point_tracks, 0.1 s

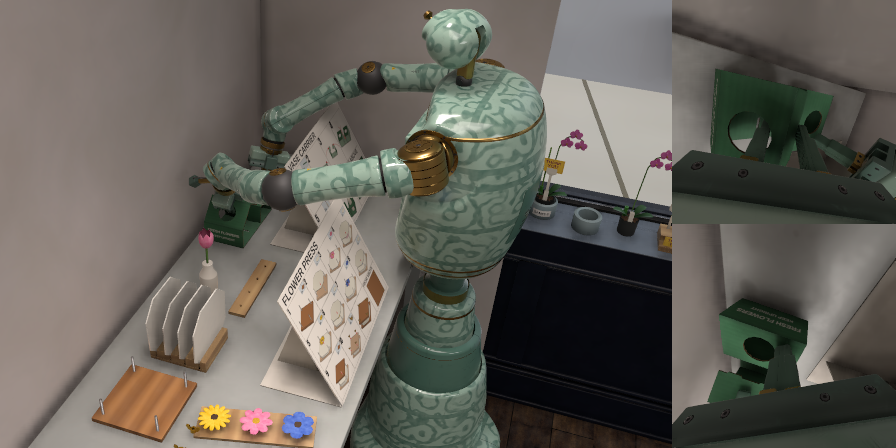R -214 -99 2203, -25 91 34, 94 14 31, 0. L -285 -59 2115, 2 36 93, 30 -89 34, 34. Base. Camera 1303, 4 -81 -59
0: (269.9, 149.8, 2.163)
1: (257.5, 188.3, 2.200)
2: (264.2, 189.4, 2.206)
10: (225.8, 184.2, 2.003)
11: (235.8, 193.3, 2.124)
12: (229.0, 210.4, 2.106)
base: (0.000, 0.000, 0.000)

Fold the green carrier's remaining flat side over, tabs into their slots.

0: (269.9, 152.3, 2.166)
1: (257.6, 190.8, 2.203)
2: (264.4, 191.9, 2.209)
10: (225.2, 185.0, 2.005)
11: (235.1, 194.1, 2.126)
12: (228.4, 211.2, 2.107)
